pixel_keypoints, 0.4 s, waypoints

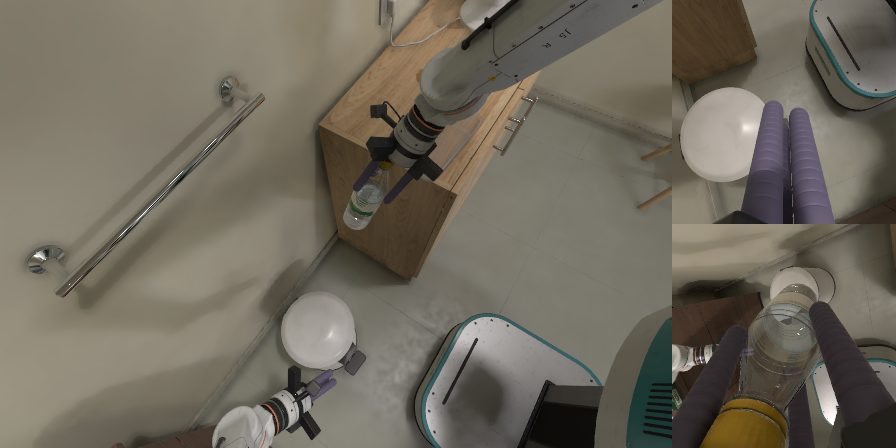R 77 -78 667, -40 52 75, 13 -78 61, 63. L -17 371 789, 64 -9 76, 64 60 -47, 9. Camera 1498, -8 -43 -90

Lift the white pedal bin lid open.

R553439563530523541528486540 L455766500495734503489723498
